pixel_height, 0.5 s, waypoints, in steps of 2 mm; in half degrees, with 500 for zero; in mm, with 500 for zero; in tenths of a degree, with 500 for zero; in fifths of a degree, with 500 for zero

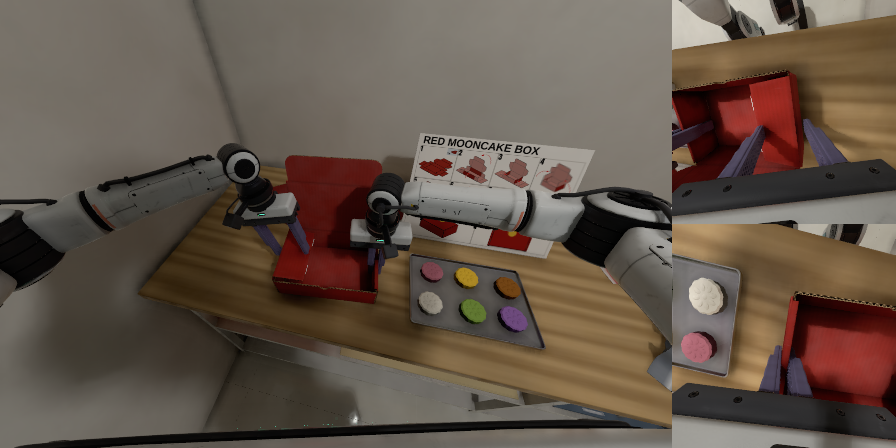R 104 528 315, 4 100 0, -99 5 13, 10. L -118 479 344, 23 97 -3, -97 23 12, 69. Base. Head -2 48. Camera 1356, 0 74 67, 100 0 0

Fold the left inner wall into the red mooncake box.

R374268413499500495516 L293251430504500527476 B500500500
